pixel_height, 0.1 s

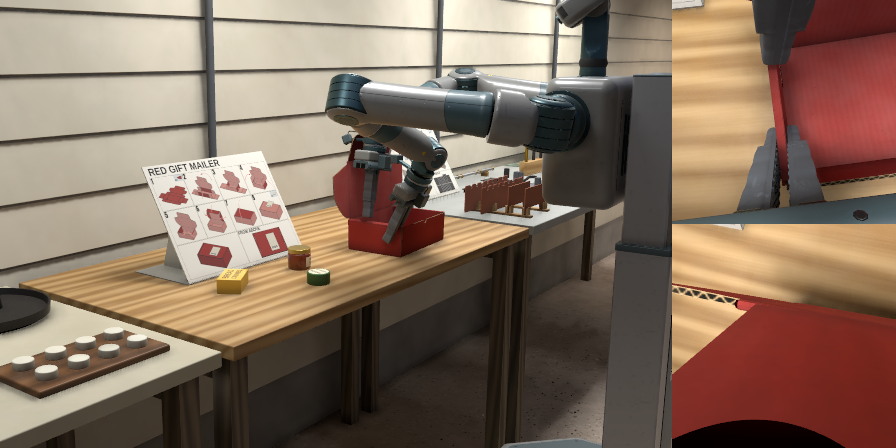R 88 426 2166, -10 98 -15, 54 18 82, 0. L 146 484 2121, -36 90 24, 55 0 83, 8. Base. Camera 534, 0 21 98, 100 0 0

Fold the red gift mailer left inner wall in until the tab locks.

R367214103500500500501 L388237048500499500501 B500500500
